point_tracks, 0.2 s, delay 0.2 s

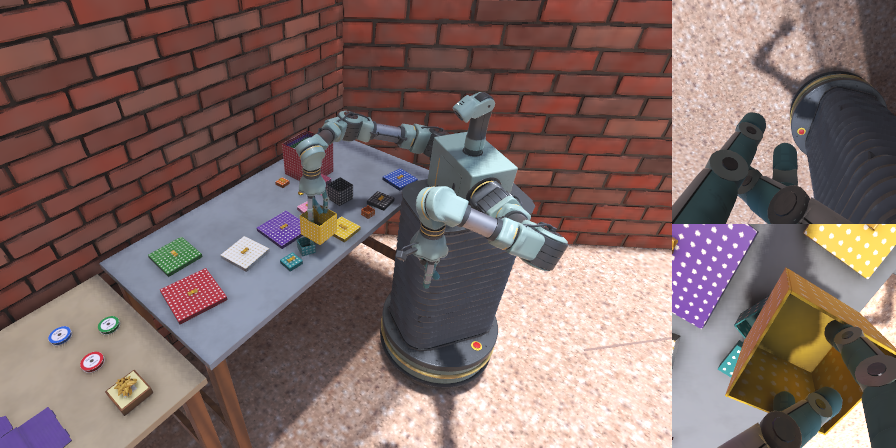R -79 -48 1535, 1 77 64, 78 40 -49, 61, tips 0 34 130, 35 21 157, -36 21 156. L 234 135 1154, 0 77 64, -87 -31 38, 32, tips 0 -34 130, 16 -14 157, -15 -7 155. Base. Camera 1936, -1 -77 -64
0: (311.2, 181.2, 1.458)
1: (304.0, 205.1, 1.554)
2: (321.4, 213.8, 1.515)
3: (0.000, 0.034, 0.130)
4: (0.035, 0.021, 0.157)
5: (-0.036, 0.021, 0.156)
10: (429.0, 240.3, 1.077)
11: (413.7, 270.5, 1.164)
12: (432.2, 277.4, 1.144)
13: (0.000, -0.034, 0.130)
14: (0.016, -0.014, 0.157)
15: (-0.015, -0.007, 0.155)
base: (0.000, 0.000, 0.000)

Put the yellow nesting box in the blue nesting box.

0: (310.2, 182.5, 1.457)
1: (300.7, 205.0, 1.560)
2: (323.1, 216.4, 1.508)
4: (0.054, 0.022, 0.155)
5: (-0.056, 0.023, 0.154)
10: (427.3, 242.2, 1.076)
11: (412.2, 272.0, 1.163)
12: (430.9, 279.0, 1.143)
13: (0.000, -0.033, 0.130)
15: (-0.015, -0.008, 0.155)
base: (-0.043, -0.026, 0.000)
